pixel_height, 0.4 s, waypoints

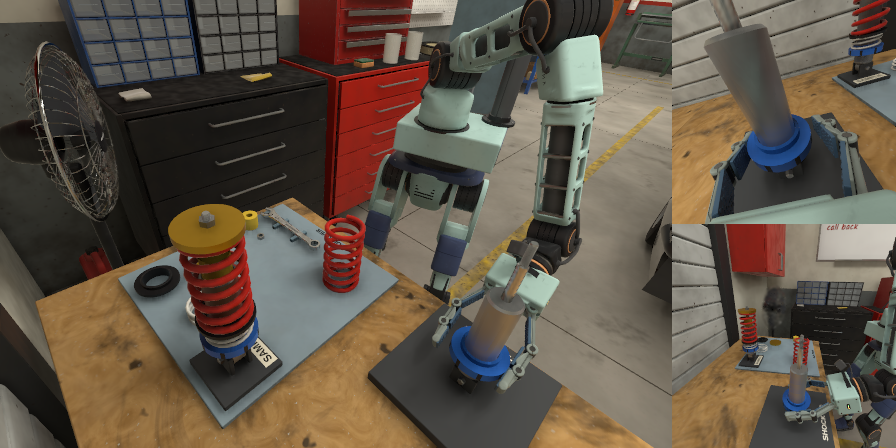R 232 467 305, -65 36 -67, -71 1 70, 94. Base. Camera 552, 3 59 81, 100 -5 0

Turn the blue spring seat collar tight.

R463382085500501500499 B500500499
